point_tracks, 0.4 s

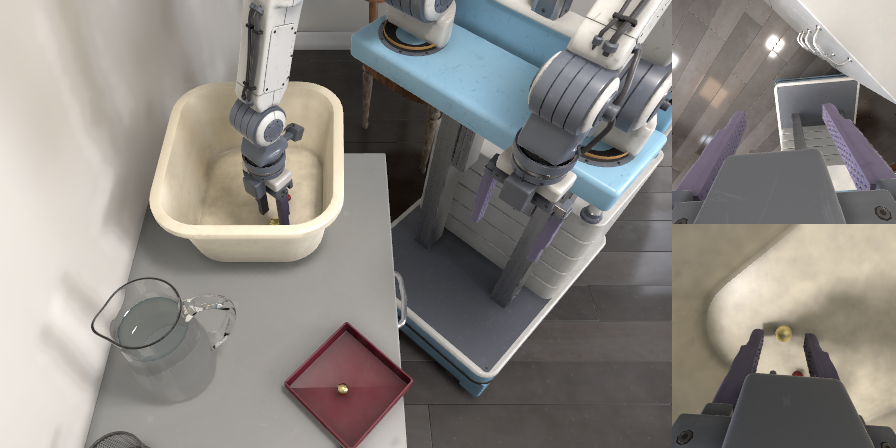R -116 -16 973, 0 57 82, -77 -53 37, 42. L 231 11 707, 0 57 82, -71 -58 41, 80. Camera 822, 0 -57 -82
0: (266.0, 172.4, 0.875)
1: (285.1, 223.0, 0.962)
2: (261.1, 205.7, 0.985)
10: (532.4, 173.7, 0.608)
11: (475.1, 210.3, 0.727)
12: (537.0, 253.4, 0.686)

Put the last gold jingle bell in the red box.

0: (267.1, 177.8, 0.887)
1: (285.7, 227.4, 0.974)
2: (262.0, 210.2, 0.996)
10: (532.4, 173.6, 0.608)
11: (475.0, 210.2, 0.727)
12: (537.0, 253.4, 0.686)
